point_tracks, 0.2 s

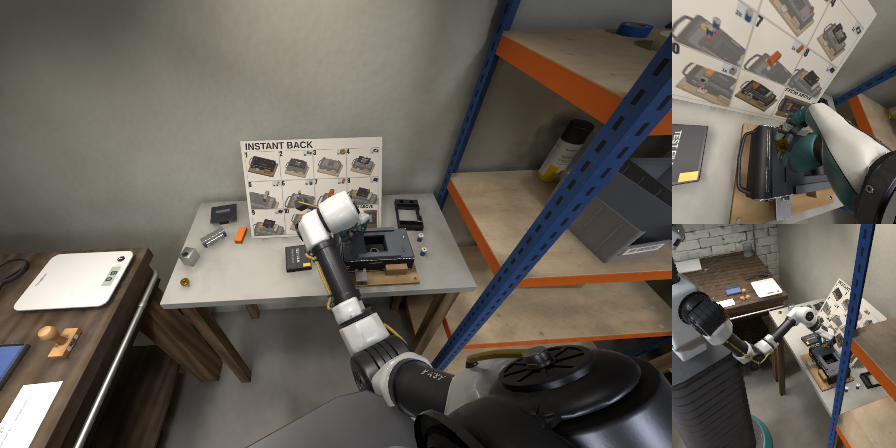R 28 36 799, -2 70 72, 35 -67 66, 11, tips 8 35 123, 24 58 125, 6 63 125, -10 40 59, -21 39 53. Base. Head -26 46. Camera 1537, 0 -70 -72
0: (346.9, 204.5, 0.712)
1: (343.1, 239.6, 0.788)
2: (346.7, 232.0, 0.809)
3: (0.008, 0.035, 0.123)
4: (0.024, 0.058, 0.125)
5: (0.006, 0.063, 0.125)
6: (-0.010, 0.040, 0.059)
7: (-0.021, 0.039, 0.053)
base: (0.000, 0.000, 0.000)
head: (-0.450, 0.798)

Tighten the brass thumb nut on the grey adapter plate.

0: (346.4, 204.4, 0.713)
1: (342.7, 237.5, 0.794)
2: (347.7, 233.8, 0.804)
3: (0.022, 0.056, 0.116)
4: (0.022, 0.049, 0.122)
5: (0.006, 0.049, 0.120)
6: (-0.010, 0.041, 0.057)
7: (-0.021, 0.040, 0.052)
